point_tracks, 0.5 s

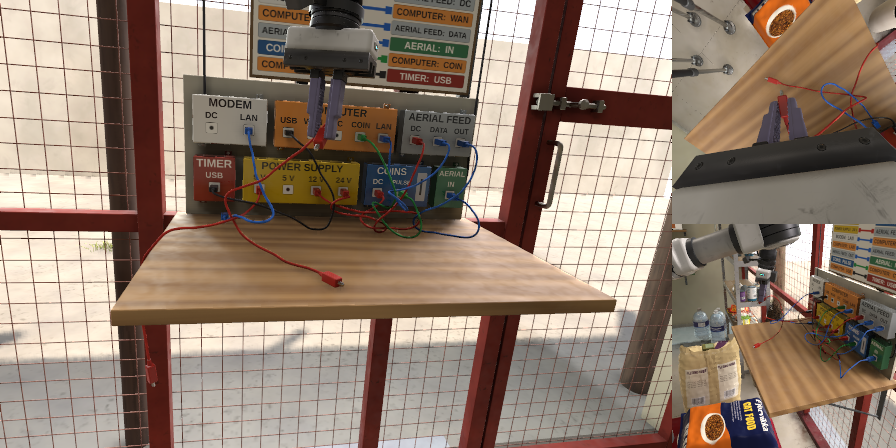R -18 -124 558, -13 98 12, -95 -16 27, 12. Base. Camera 231, 7 -96 -26
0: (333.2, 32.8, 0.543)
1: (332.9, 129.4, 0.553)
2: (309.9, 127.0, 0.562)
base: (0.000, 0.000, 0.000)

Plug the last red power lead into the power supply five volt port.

0: (336.7, 31.1, 0.542)
1: (318.7, 126.2, 0.558)
2: (313.9, 125.1, 0.575)
